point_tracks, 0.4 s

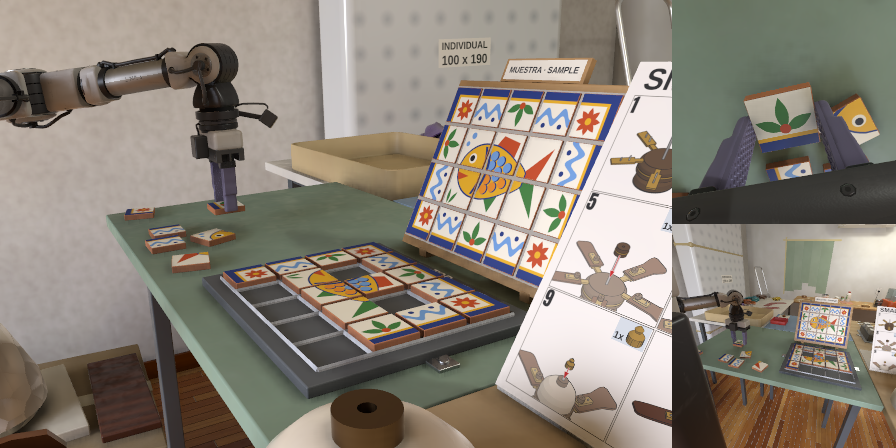R -187 -39 1066, 5 96 26, 43 21 -88, 51. Base. Camera 285, -4 -96 -26
0: (217.8, 128.3, 1.034)
1: (218.9, 195.9, 1.097)
2: (230.5, 203.6, 1.034)
base: (0.000, 0.000, 0.000)

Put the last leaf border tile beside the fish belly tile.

0: (226.2, 127.0, 0.946)
1: (227.2, 200.9, 1.006)
2: (239.7, 208.9, 0.949)
